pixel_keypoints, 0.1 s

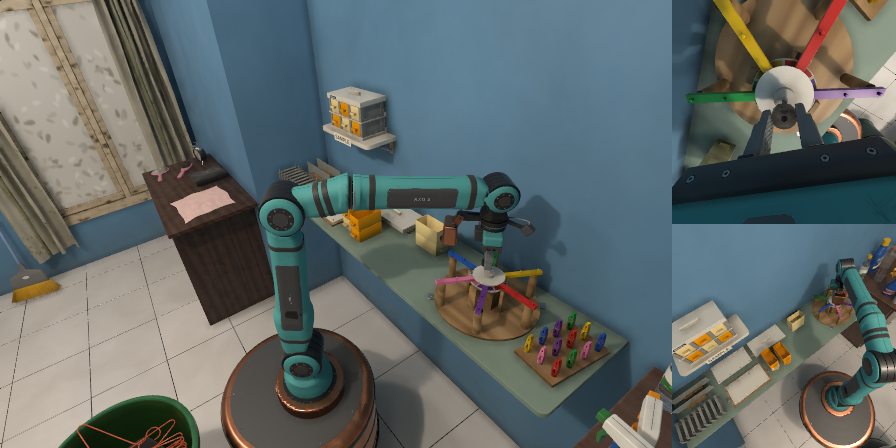R 432 107 1056, 11 83 55, -30 55 -78, 30. Base. Camera 1718, -11 -83 -55

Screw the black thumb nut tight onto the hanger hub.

R658505499653554488653561509 B500500500
